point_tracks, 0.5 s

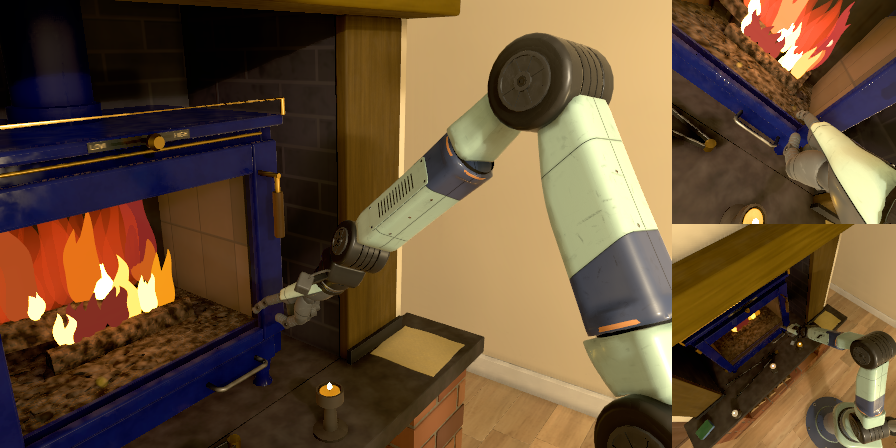R -68 205 997, -4 94 35, -78 -25 58, 0, tips 26 84 87, 27 144 95, 5 40 64, -9 37 58, -21 38 55. Camera 1332, -1 -95 -30
0: (298.6, 276.4, 0.955)
1: (301.3, 338.4, 0.991)
2: (293.1, 334.3, 1.003)
3: (0.026, 0.084, 0.087)
4: (0.027, 0.144, 0.095)
5: (0.005, 0.040, 0.064)
6: (-0.009, 0.037, 0.058)
7: (-0.021, 0.038, 0.055)

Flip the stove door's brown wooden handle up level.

0: (333.9, 219.4, 0.986)
1: (325.8, 277.9, 1.034)
2: (317.9, 273.0, 1.044)
3: (0.027, 0.084, 0.087)
4: (0.027, 0.144, 0.097)
6: (-0.010, 0.037, 0.058)
